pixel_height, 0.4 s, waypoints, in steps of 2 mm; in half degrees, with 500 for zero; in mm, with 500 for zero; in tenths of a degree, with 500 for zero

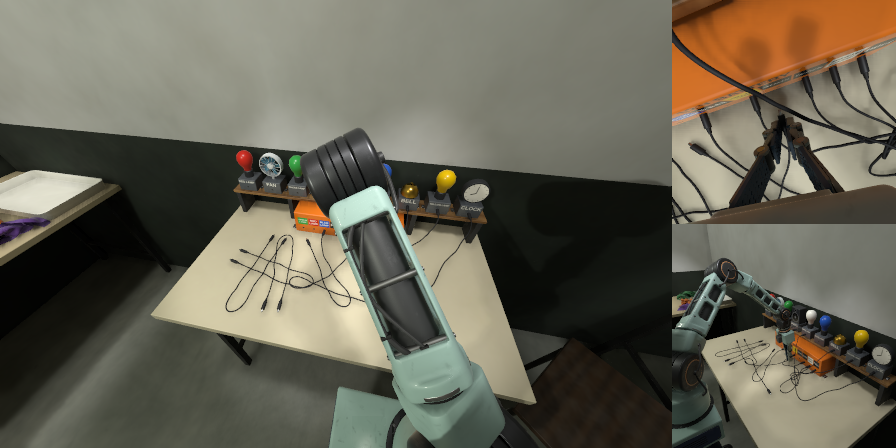R 62 641 577, 6 99 16, 96 -1 -27, 10. Base. Camera 1512, 0 69 73, 100 0 0

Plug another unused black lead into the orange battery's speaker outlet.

R353239430501491501490 B500500500
